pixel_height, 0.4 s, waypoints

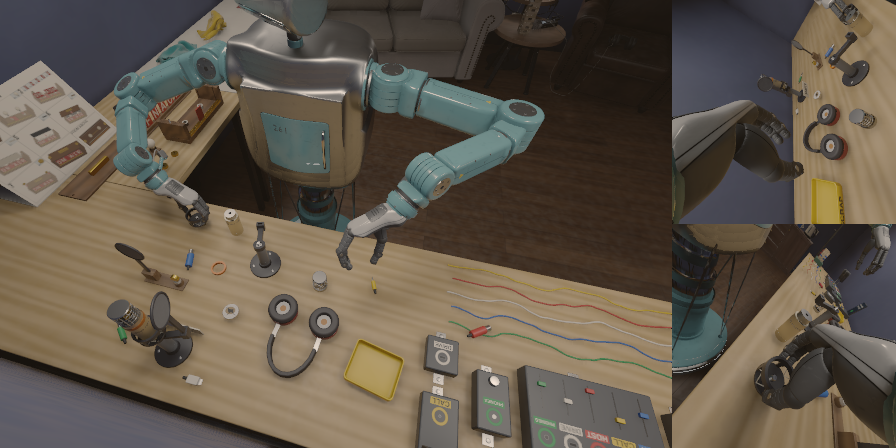R -430 773 613, 0 100 0, 93 0 -36, 51, tips 15 13 124, 21 79 125, 4 79 126. L 56 592 344, -8 92 -39, 97 17 20, 42, tips 15 -18 125, 21 -75 126, 4 -76 125. Base. Camera 823, 0 80 60, 100 0 0

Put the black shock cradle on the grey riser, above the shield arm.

R192207076500500500485t500508499i500495499m500496499 L360259231t500500500i500500500m500500500 B500500500
